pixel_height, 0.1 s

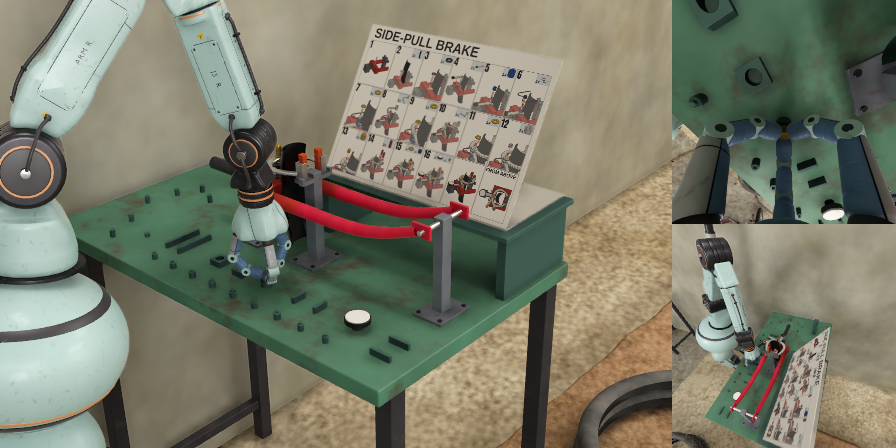R -148 810 1478, 4 100 3, 99 -3 -16, 8, tips 0 -11 132, 11 6 133, -10 6 132. Base. Camera 826, -1 43 90, 100 3 0

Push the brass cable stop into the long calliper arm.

R265276016500500500492t500507496i490495493m509495493
